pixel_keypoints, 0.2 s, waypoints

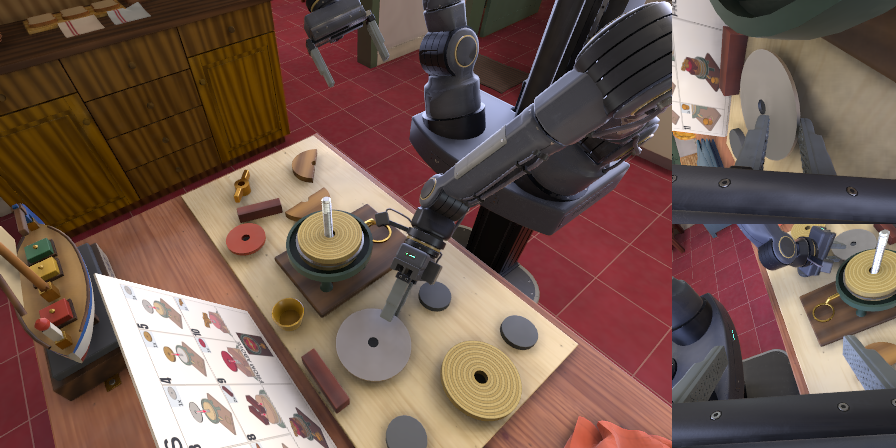R 41 -309 736, 46 89 6, -89 46 -7, 110. L 97 156 662, -43 90 2, 37 15 91, 27. Camera 640, -4 -67 -74

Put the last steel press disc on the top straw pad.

R492180500 L582540500554631481552631518
